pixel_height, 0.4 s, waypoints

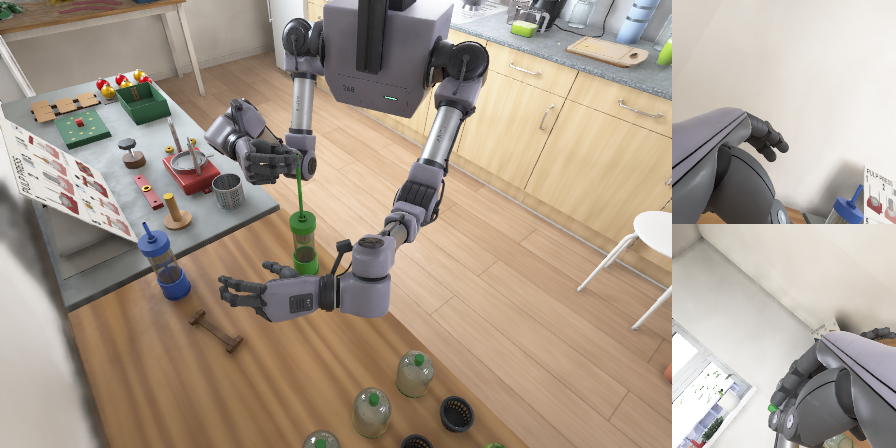R -83 419 605, 98 -4 -19, -20 -14 -97, 2, tips 15 38 124, 21 56 125, 5 53 124, -12 43 55, -28 40 51. L -159 541 415, -80 24 55, 60 34 73, 84, tips 15 3 124, 25 -96 125, 5 -96 125, -11 -40 66, -27 -38 59. Base. Camera 762, 0 70 71, 100 0 0

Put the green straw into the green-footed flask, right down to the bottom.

R294183281500500500498t501518493i499492496m500489494r500500500l500500500 L247274221500500500499t500500500i500500500m500501500r500500500l500500499 B500500500
